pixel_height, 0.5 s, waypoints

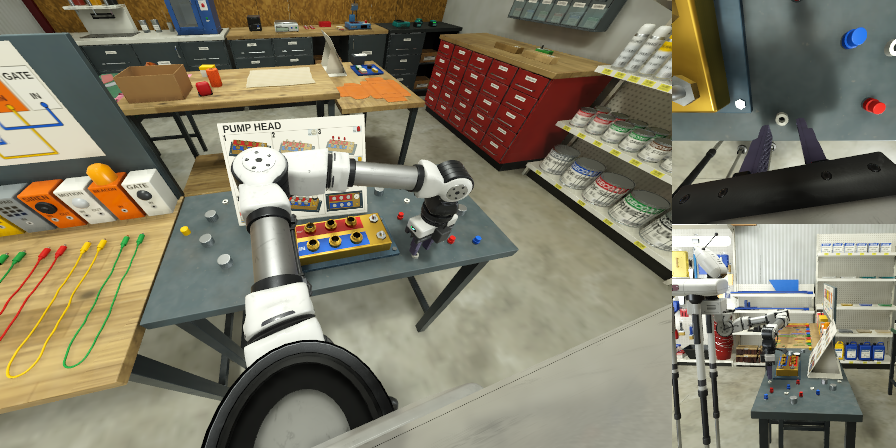R 230 498 363, 0 100 0, 90 0 43, 34. Base. Head -18 48. Camera 541, 0 74 67, 100 0 0

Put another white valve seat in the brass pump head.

R415252017500500500500 B500500500
